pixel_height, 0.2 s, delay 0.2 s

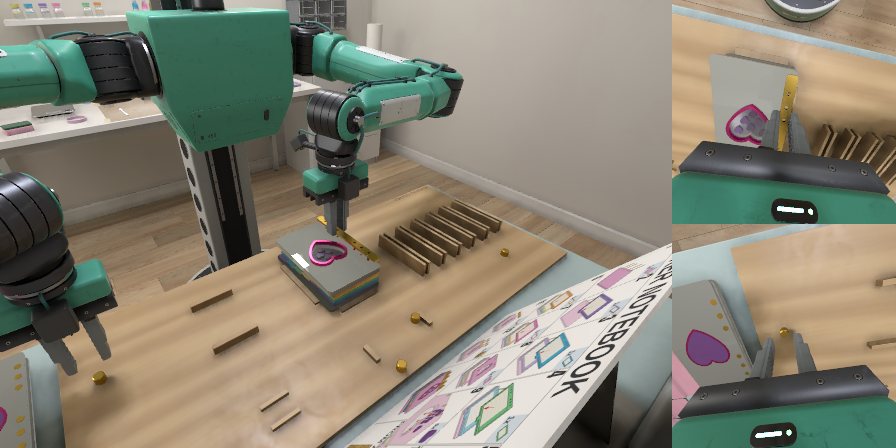R -321 389 289, 0 100 -1, 80 0 59, 27. L 0 372 561, 0 100 0, 79 0 61, 13. Base. Camera 449, 0 55 84, 100 0 0

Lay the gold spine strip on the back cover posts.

R085355060 L336230067500500500487 B500500500
